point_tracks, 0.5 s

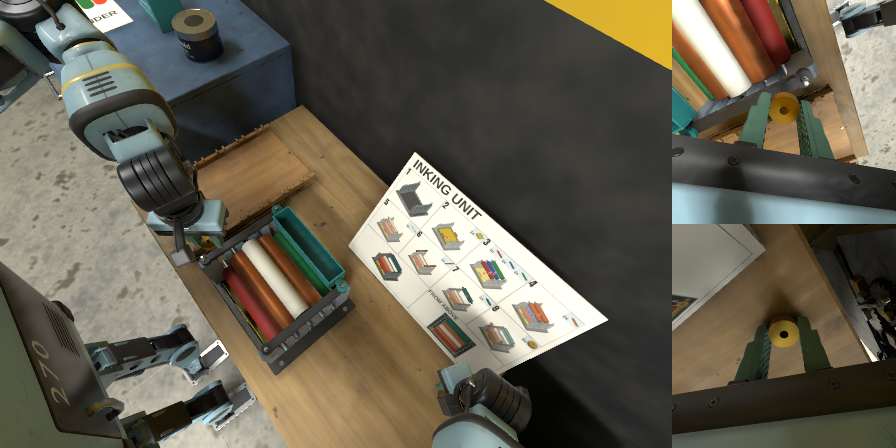R 232 361 655, -4 45 89, 30 86 -42, 29. L -246 33 603, -4 45 89, -100 -1 -4, 28. Base. Camera 744, 4 -45 -89
0: (469.8, 397.8, 0.548)
1: (440.3, 382.8, 0.665)
2: (450.7, 408.2, 0.644)
10: (183.3, 209.9, 0.495)
11: (195.0, 240.0, 0.602)
12: (220.5, 240.2, 0.604)
base: (0.000, 0.000, 0.000)

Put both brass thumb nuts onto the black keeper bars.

0: (466.6, 394.6, 0.486)
1: (437.2, 386.9, 0.596)
2: (444.0, 397.5, 0.589)
10: (183.1, 209.8, 0.495)
11: (202.4, 240.0, 0.602)
12: (212.9, 240.1, 0.603)
